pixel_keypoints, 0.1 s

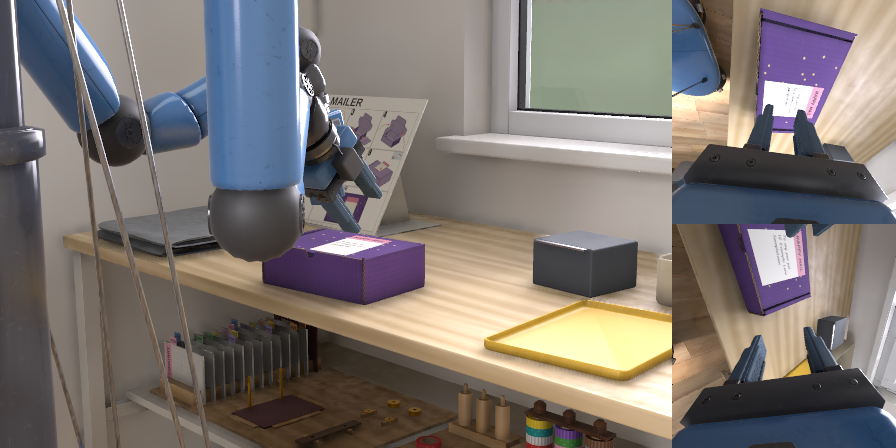R 34 -24 1451, 46 63 62, 49 -77 42, 54. L -14 -48 1585, 21 95 22, 66 -30 69, 30. Base. Camera 1166, -1 -98 -18

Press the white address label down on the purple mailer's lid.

R484389501509507500536443502 L454323512487424517452444505
